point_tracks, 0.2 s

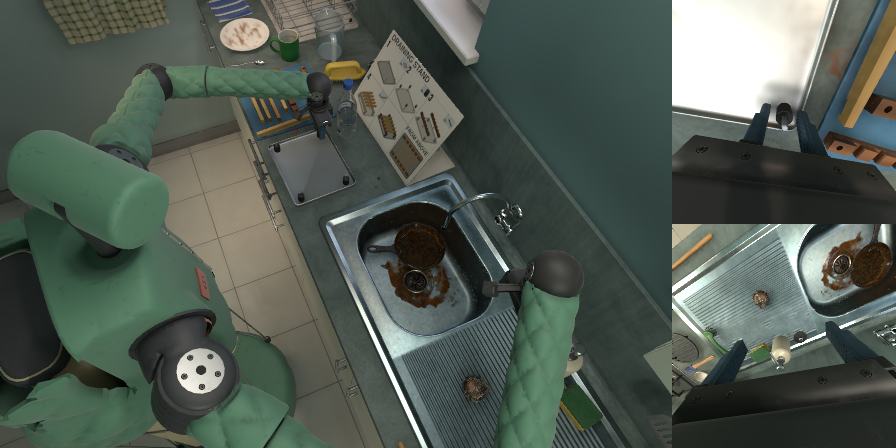R 364 189 950, -1 49 87, -16 -86 48, 110. L -57 -324 1605, 0 49 87, -39 -81 45, 37. Base. Camera 2140, 0 -49 -87
0: (533.0, 293.7, 0.846)
1: (521.9, 345.3, 0.919)
2: (500.4, 285.1, 0.982)
10: (317.7, 105.9, 1.500)
11: (315.7, 124.4, 1.618)
12: (321.7, 136.2, 1.592)
base: (0.000, 0.000, 0.000)

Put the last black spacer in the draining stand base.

0: (532.9, 293.7, 0.846)
1: (521.9, 345.4, 0.919)
2: (500.4, 285.2, 0.982)
10: (317.6, 105.8, 1.500)
11: (315.4, 123.7, 1.619)
12: (322.1, 136.8, 1.590)
